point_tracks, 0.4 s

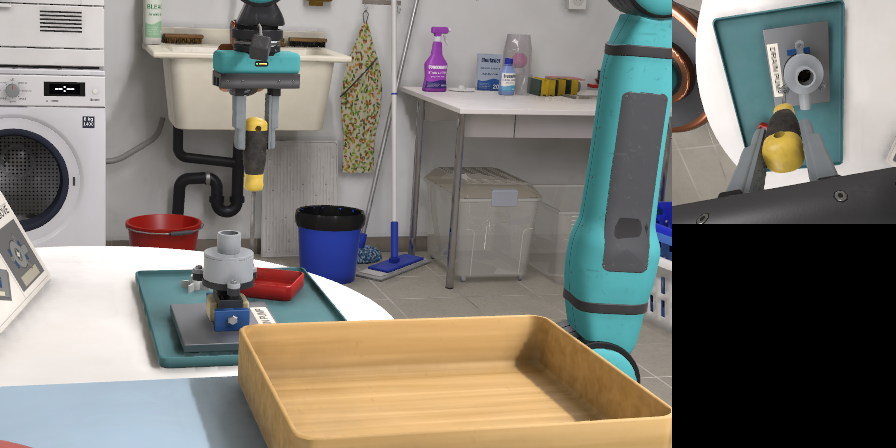R -112 -116 1542, -4 97 22, -94 4 -34, 31. Camera 1217, 5 -97 -22
0: (255.8, 51.1, 1.516)
1: (271.6, 138.7, 1.551)
2: (235.8, 139.2, 1.534)

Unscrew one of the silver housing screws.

0: (255.8, 55.5, 1.515)
1: (267.9, 144.7, 1.535)
2: (239.7, 141.8, 1.550)
